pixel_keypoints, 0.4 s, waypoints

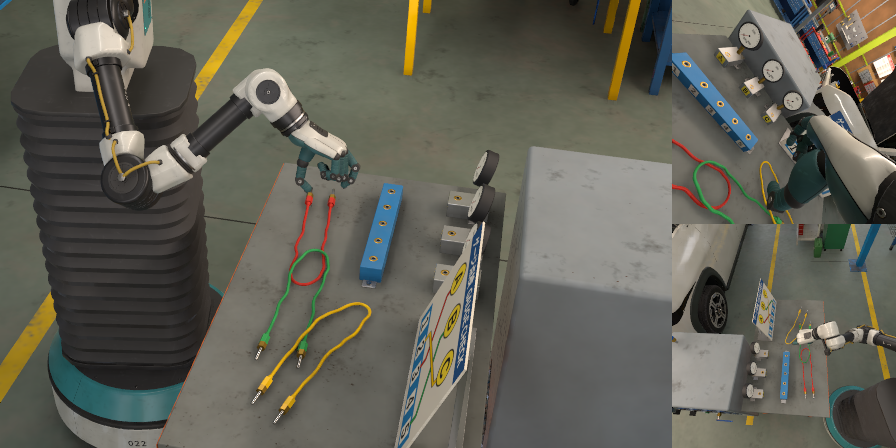R -16 -67 1767, 2 92 38, 100 -1 -3, 37, tips 16 10 118, 16 79 111, 6 44 74, -10 40 66, -21 39 60. Base. Camera 1214, 3 -80 -60

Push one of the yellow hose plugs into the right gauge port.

R485427489476523478496522477t501512488i501491496m500500501r500500500l500500501 B500500500
